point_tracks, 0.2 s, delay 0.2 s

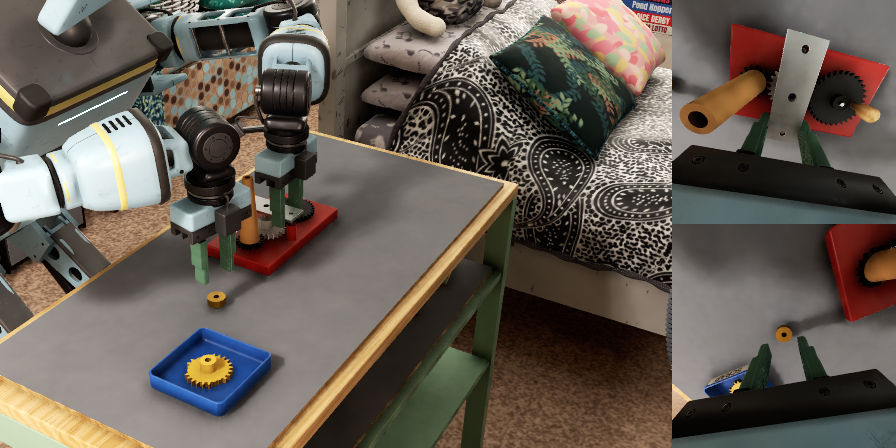R -176 64 1302, -2 86 51, 67 -37 65, 37. L -80 -18 1447, -3 86 51, 50 -43 75, 39. Base. Camera 1592, 2 -86 -50
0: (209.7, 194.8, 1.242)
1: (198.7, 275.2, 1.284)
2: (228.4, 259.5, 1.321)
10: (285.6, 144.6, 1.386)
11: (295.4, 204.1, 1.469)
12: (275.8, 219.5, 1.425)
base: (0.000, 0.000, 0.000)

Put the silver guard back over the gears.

10: (285.7, 149.4, 1.390)
11: (294.0, 209.8, 1.470)
12: (277.5, 222.7, 1.433)
